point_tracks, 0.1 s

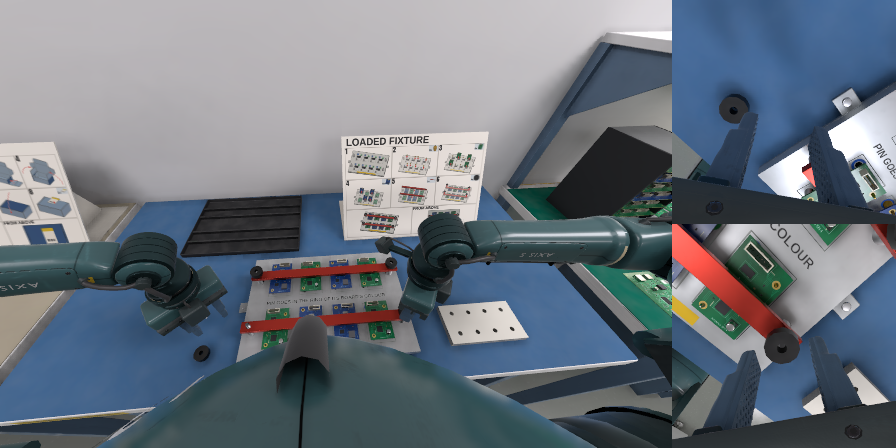R 151 168 464, 0 70 72, 46 -64 62, 40. L -257 195 455, 0 70 72, 71 -50 49, 42. Base. Camera 536, 0 -70 -72
0: (424.8, 273.2, 0.378)
1: (404.2, 317.4, 0.445)
2: (411.6, 292.2, 0.483)
10: (179.4, 290.4, 0.369)
11: (223.3, 308.4, 0.471)
12: (193.0, 330.2, 0.440)
base: (0.000, 0.000, 0.000)

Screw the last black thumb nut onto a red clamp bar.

0: (424.8, 273.2, 0.378)
1: (404.2, 317.3, 0.446)
2: (411.6, 292.1, 0.483)
10: (164.6, 310.6, 0.357)
11: (209.3, 321.2, 0.463)
12: (184.7, 352.2, 0.423)
